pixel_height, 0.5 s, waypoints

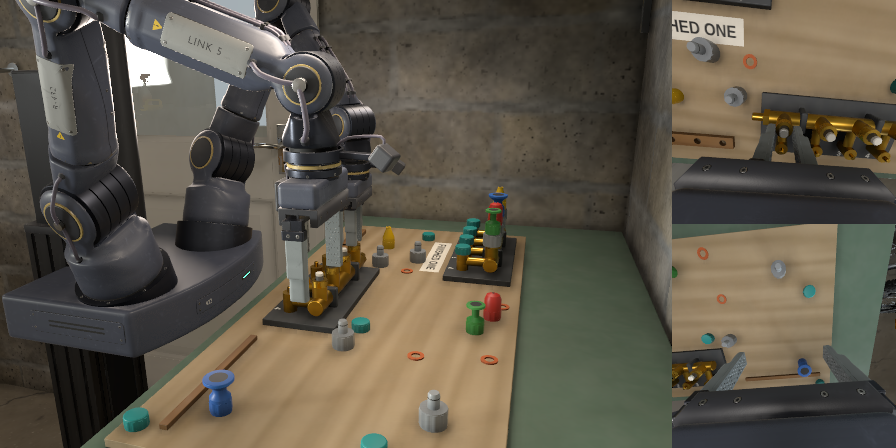R -28 251 669, 0 100 0, -32 0 -95, 110. L 27 345 1114, 0 100 0, -32 0 -95, 24. Base. Camera 447, -1 27 96, 100 3 0

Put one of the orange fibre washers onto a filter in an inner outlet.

R317272196 L362225122500501500517 B500500500
